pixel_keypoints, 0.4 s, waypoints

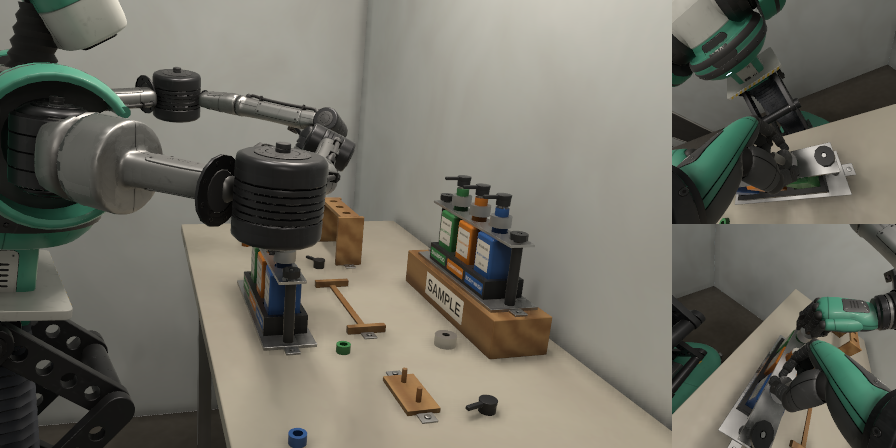R -96 43 1119, -18 96 22, -36 -27 89, 0, tips 29 42 119, 17 61 123, 6 45 62, -10 43 56, -22 42 51. L -133 0 1260, -14 92 37, 84 -9 53, 15, tips 19 -26 124, 17 -66 125, 6 -46 61, -10 -43 56, -22 -42 51. Base. Camera 1293, 6 -96 -27

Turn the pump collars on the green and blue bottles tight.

R458435499449541496444533502t500489503i501504501m500500501r500500500l501499500 L438411499441499500423502497t500501500i500499500m500500501r500501500l501500500 B500500500
